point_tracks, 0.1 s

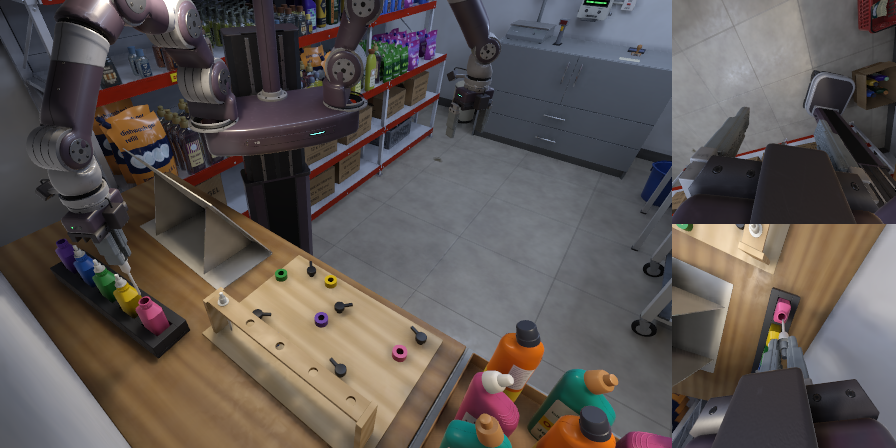R -415 58 696, 0 77 64, -8 64 -77, 13. L 380 -277 1075, -1 77 64, -93 22 -29, 94. Base. Camera 762, 1 -77 -64
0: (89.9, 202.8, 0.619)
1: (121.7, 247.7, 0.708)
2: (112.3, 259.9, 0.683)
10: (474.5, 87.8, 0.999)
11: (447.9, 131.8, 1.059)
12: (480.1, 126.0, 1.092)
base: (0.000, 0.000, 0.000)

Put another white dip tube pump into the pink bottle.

0: (90.6, 208.1, 0.627)
1: (119.8, 254.1, 0.711)
2: (114.2, 261.4, 0.696)
10: (474.7, 87.9, 0.999)
11: (448.0, 131.9, 1.059)
12: (480.2, 126.0, 1.092)
